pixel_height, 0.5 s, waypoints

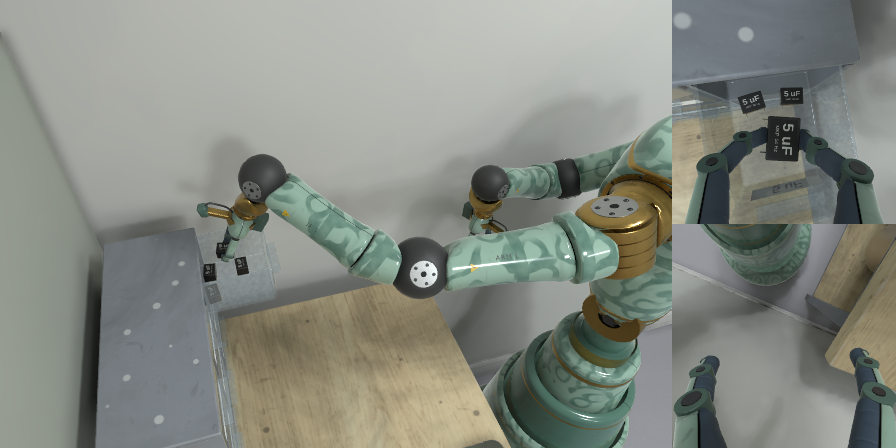R 289 795 727, 2 100 -2, -74 0 -68, 83, tips 0 -50 96, 0 49 97. L -175 618 564, -44 90 6, -5 -10 99, 15, tips 0 12 96, 0 -13 96. Camera 893, 0 71 71, 100 0 0

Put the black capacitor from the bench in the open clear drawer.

R473247097500500501500 L225264235500500500486t500484492i500524488
